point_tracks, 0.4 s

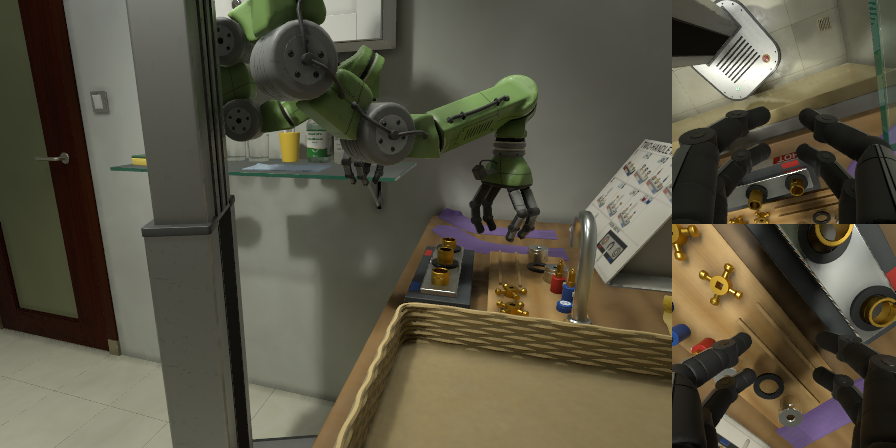R 337 11 854, 0 97 25, -52 -22 82, 54, tips 18 -35 147, 18 35 147, -18 34 146, -18 -35 146. L 69 -111 1012, 1 97 26, 64 -21 74, 24, tips 18 20 147, 18 -20 147, -18 -20 147, -18 20 147. Base. Camera 345, -1 -97 -26
0: (505.8, 169.8, 0.824)
1: (515.8, 232.7, 0.824)
2: (485.0, 224.5, 0.885)
3: (0.018, -0.035, 0.147)
4: (0.018, 0.035, 0.147)
5: (-0.018, 0.034, 0.146)
6: (-0.018, -0.035, 0.146)
10: (363.5, 126.2, 0.980)
11: (368.6, 175.9, 1.028)
12: (358.0, 178.2, 0.996)
13: (0.018, 0.020, 0.147)
14: (0.018, -0.020, 0.147)
15: (-0.018, -0.020, 0.147)
16: (-0.018, 0.020, 0.147)
base: (0.000, 0.000, 0.000)

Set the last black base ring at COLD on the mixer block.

0: (546.0, 177.3, 0.856)
1: (559.3, 235.1, 0.873)
2: (520.6, 232.1, 0.899)
3: (0.018, -0.035, 0.146)
5: (-0.018, 0.035, 0.147)
10: (363.7, 126.3, 0.981)
11: (368.8, 176.0, 1.028)
12: (358.0, 178.3, 0.996)
